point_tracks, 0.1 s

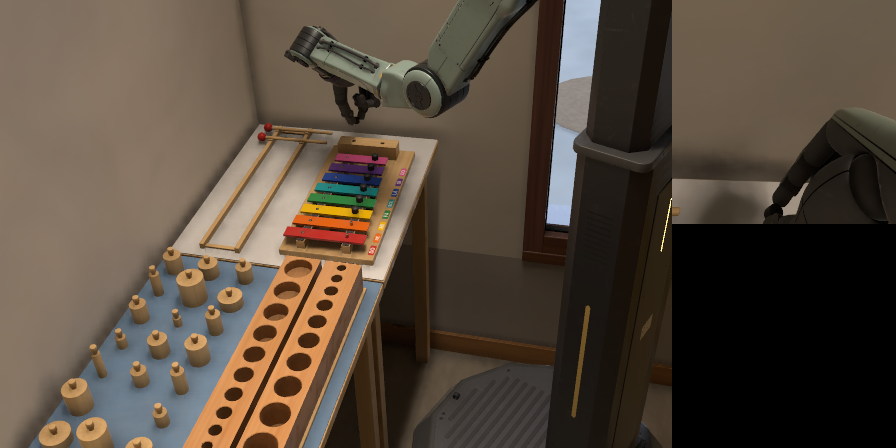R 49 -257 1985, 9 79 61, 77 -44 46, 2, tips 20 41 149, 21 71 150, 8 53 86, -13 49 76. Base. Camera 1814, -8 -80 -60
0: (351.8, 68.8, 1.912)
1: (352.2, 116.2, 1.980)
2: (359.2, 112.7, 1.990)
3: (0.020, 0.041, 0.149)
4: (0.021, 0.071, 0.150)
5: (0.008, 0.053, 0.086)
6: (-0.013, 0.049, 0.076)
base: (0.000, 0.000, 0.000)

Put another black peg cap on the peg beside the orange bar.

0: (350.6, 78.9, 1.871)
1: (351.8, 126.9, 1.939)
2: (357.7, 123.3, 1.949)
3: (0.020, 0.043, 0.148)
4: (0.022, 0.068, 0.150)
